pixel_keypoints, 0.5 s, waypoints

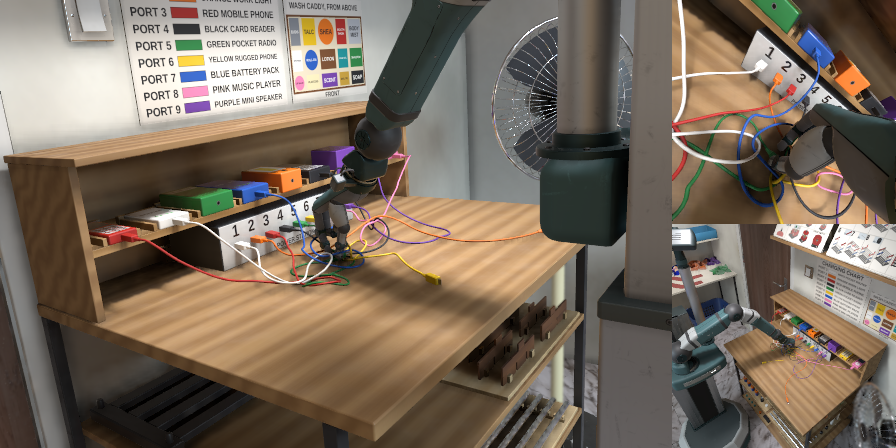R -4 48 1081, 6 97 23, -65 -14 75, 4, tips 16 33 124, 16 61 125, 6 43 74. Base. Camera 1117, -8 -96 -25

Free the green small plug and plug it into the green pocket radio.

R492445501502543499491539503t500499500i500501500m500500500 B500500500
